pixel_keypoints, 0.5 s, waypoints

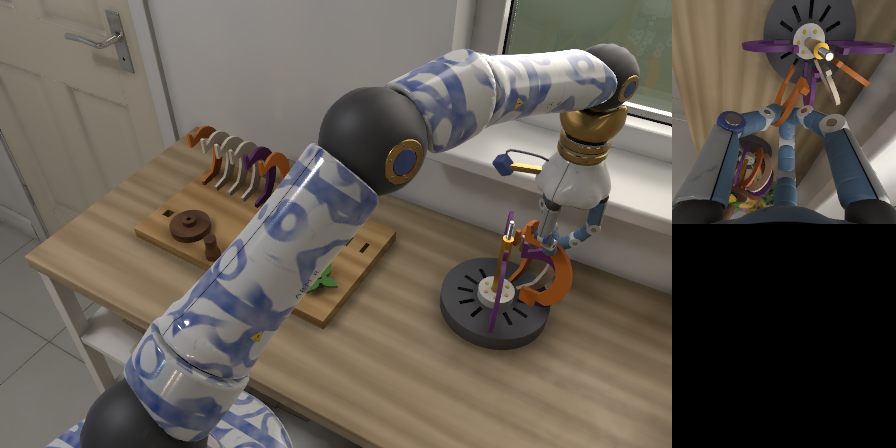R 306 27 863, 1 77 64, 73 -44 52, 0, tips 0 -10 146, 4 6 144, -4 6 143. Base. Camera 816, -2 -73 -68

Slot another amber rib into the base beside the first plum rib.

R733442524706551518719534525t500521487i480486483m518486484 B500500500
